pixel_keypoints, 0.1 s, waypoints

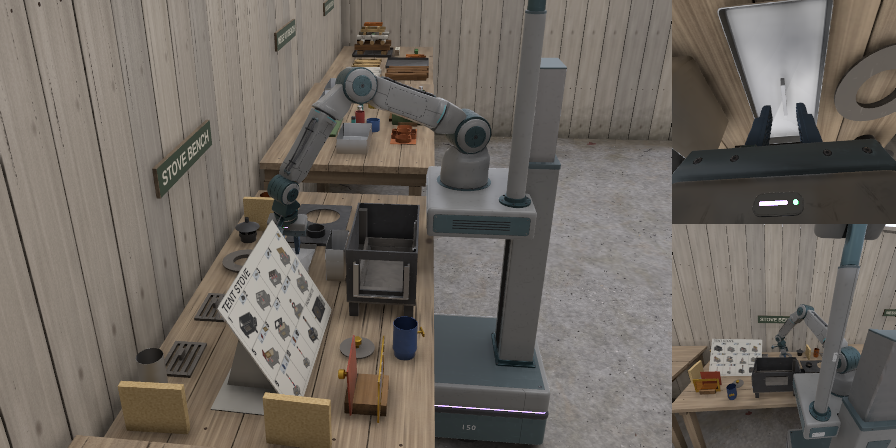R -136 75 1926, 4 76 65, -99 -5 13, 30. Base. Camera 1625, -2 -90 -43

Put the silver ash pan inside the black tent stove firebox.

R450496506462542505446540505 B500500500
